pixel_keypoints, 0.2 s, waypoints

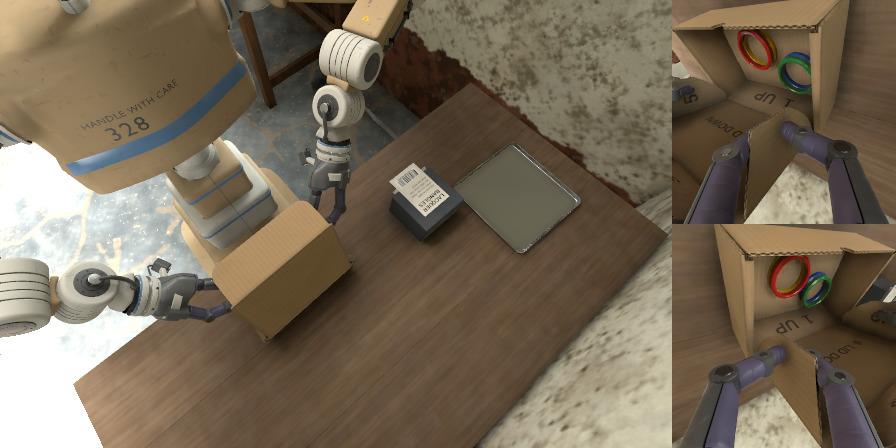R -178 140 622, 68 20 71, 55 -78 -30, 0, tips 0 -6 144, 0 8 147. L -24 12 665, -13 87 48, 70 -26 66, 0, tips 0 4 144, 0 -10 147. Base. Camera 1585, -3 -36 -93

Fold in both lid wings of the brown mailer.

R337601547401617527405604529t500511495i500472484 L490423543490508525482511527t500488494i500528484 B500500500
